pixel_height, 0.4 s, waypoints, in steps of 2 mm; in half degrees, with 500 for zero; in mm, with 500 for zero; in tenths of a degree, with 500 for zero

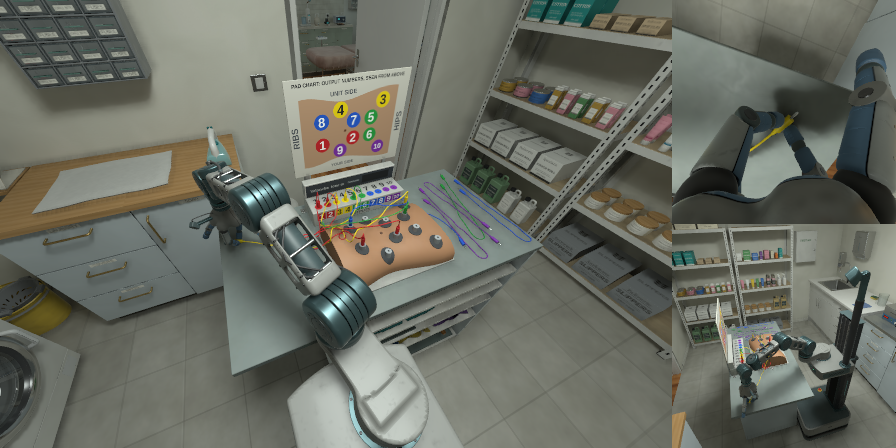R -353 658 576, 0 100 1, 7 -1 100, 6, tips 0 -13 157, 113 0 147, 0 13 157, -112 0 147. Base. Camera 1569, 0 71 70, 100 0 0

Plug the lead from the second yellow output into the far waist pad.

R229254460500475490494t500504499i498500501m500495498r500500500 B500500500
